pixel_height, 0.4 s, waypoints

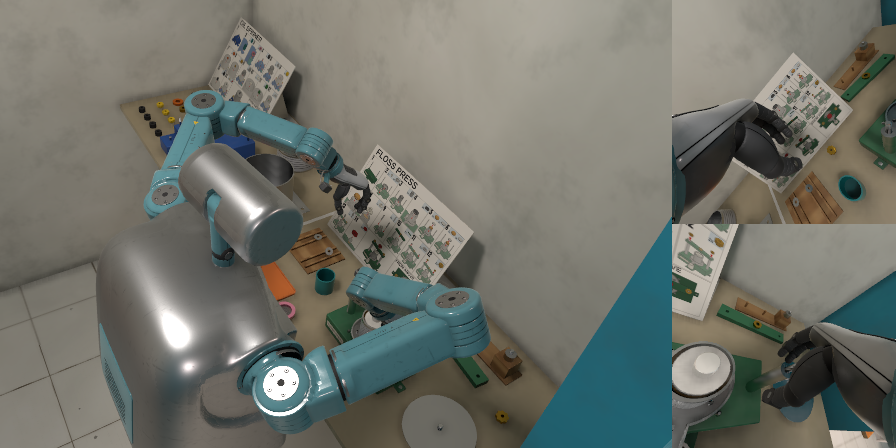R 260 1111 819, 2 100 -2, 100 -2 5, 56, tips 15 11 125, 24 82 126, 6 82 125. L 130 976 1113, 0 100 -1, -93 0 -37, 34, tips 15 -22 125, 24 -71 125, 6 -71 125. Base. Camera 1264, 7 68 73, 100 -10 0

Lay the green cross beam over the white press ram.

R404326199500497500501t500499500i500500500m500500500 L349207288500500500501t500500500i500500500
